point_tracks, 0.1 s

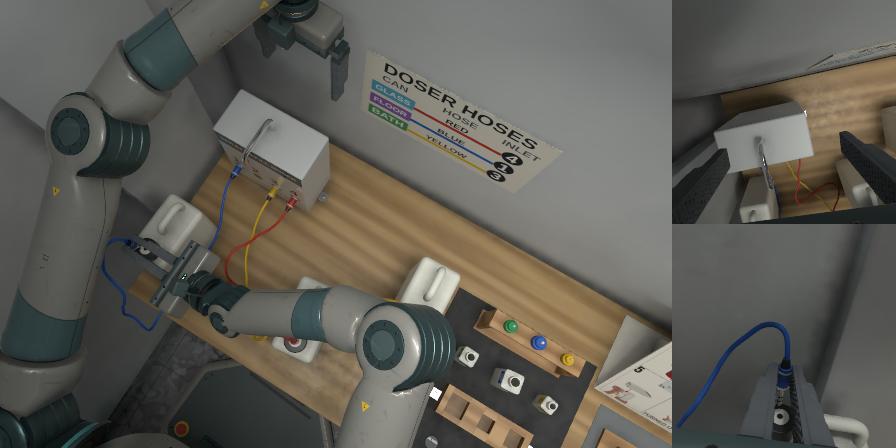R -383 41 944, -82 -41 39, 52 -83 20, 15. L -55 -254 821, 0 24 97, 82 56 -14, 128. Camera 2000, 0 -24 -97
0: (177.0, 273.2, 0.897)
1: (127.4, 252.3, 0.940)
2: (138.3, 237.0, 0.947)
10: (296.6, 23.1, 0.705)
11: (338.7, 92.2, 0.811)
12: (266.0, 46.0, 0.831)

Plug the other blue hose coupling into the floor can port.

0: (180.7, 272.8, 0.909)
1: (133.5, 248.7, 0.952)
2: (139.7, 239.9, 0.957)
10: (296.6, 23.2, 0.705)
11: (338.6, 92.3, 0.811)
12: (265.9, 46.0, 0.831)
